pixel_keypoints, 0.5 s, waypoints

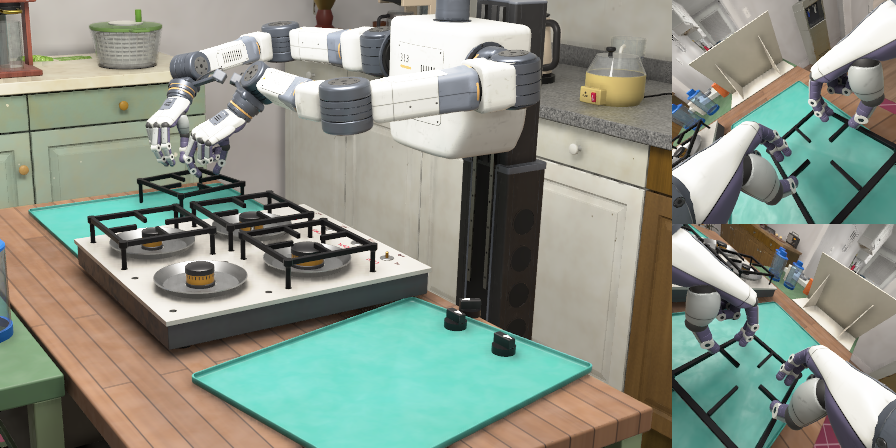R -356 -145 2233, 11 98 16, -55 19 -82, 29, tips 15 24 124, 24 68 125, 6 69 125, -10 40 66, -22 39 60. L -276 -117 2149, -13 90 41, 89 -9 45, 29, tips 15 -25 124, 23 -69 125, 6 -69 125, -10 -40 66, -21 -39 59. Base. Camera 628, 1 -95 -30

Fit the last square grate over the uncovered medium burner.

R333330503348407504331413502t500500500i500500500m499501500r500501499l500500500 L375347503383425504359427502t500500500i500500500m500500500r500500500l499500499 B500500500
